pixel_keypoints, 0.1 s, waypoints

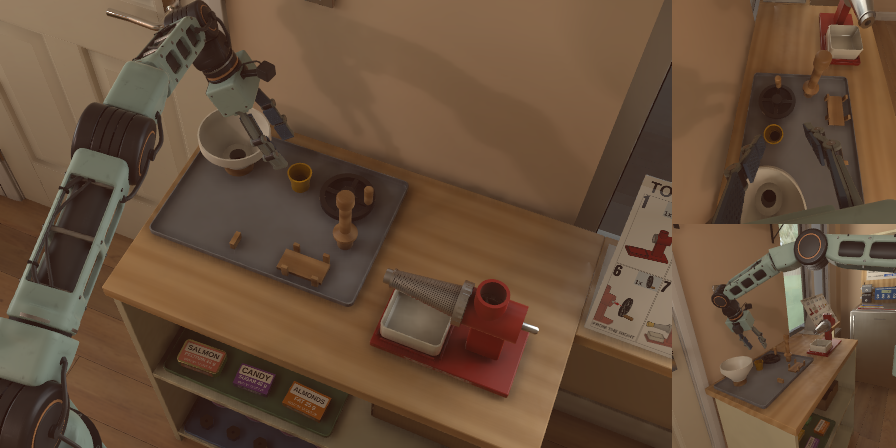R -102 -145 1548, 47 62 62, -11 74 -66, 68. Base. Camera 1346, 0 -56 -83

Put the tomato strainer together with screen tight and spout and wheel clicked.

R422329522454366526446420533 B500500500
